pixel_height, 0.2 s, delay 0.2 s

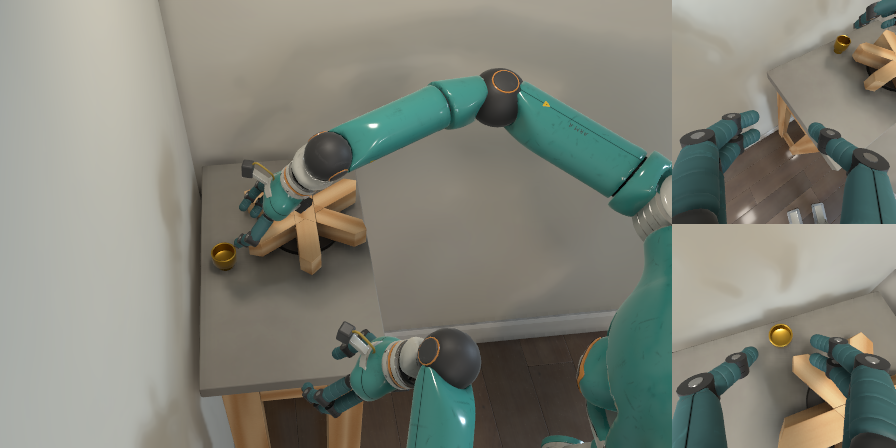R -151 931 780, -60 79 10, 15 0 99, 57, tips 0 -37 145, 12 37 146, -12 36 146. L -7 897 479, -60 74 32, 47 0 88, 54, tips 0 36 145, 12 -35 147, -12 -35 147. Base. Camera 1047, 0 77 64, 100 0 0

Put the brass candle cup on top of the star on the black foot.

R233232092499489500501t500500500i500500500m500500500 L328372150500500500501t500500500i500500500m500499500 B500500500
